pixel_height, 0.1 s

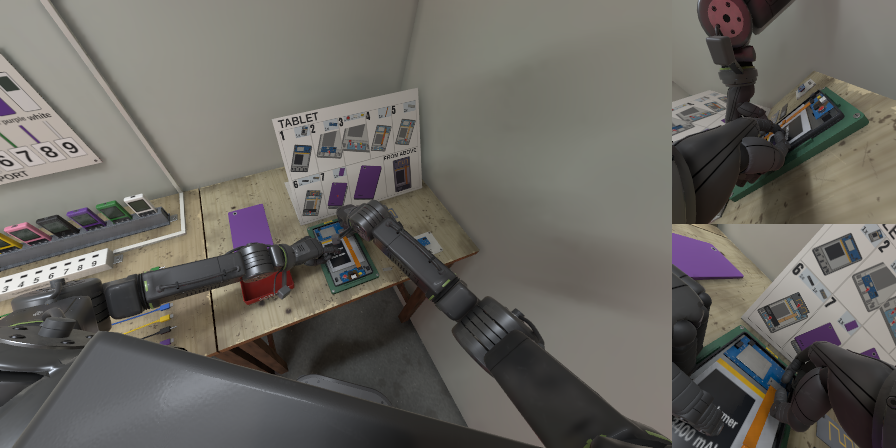R 24 621 424, -2 100 4, -36 -5 93, 2, tips 14 29 91, 15 51 92, 5 37 62, -8 34 56, -18 32 50. L -40 639 334, 30 93 19, -78 36 -52, 0, tips 27 -66 79, 24 -92 102, 5 -34 53, -8 -31 49, -19 -31 46. Base. Head 13 54. Camera 642, 0 81 58, 100 0 0

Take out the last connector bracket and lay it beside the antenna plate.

R343229016500500500499t500500500i500499500m500499499r500500500l500500499 L320261000498500504500t500500500i498519504m500500500r500500501l500500500 B500500500
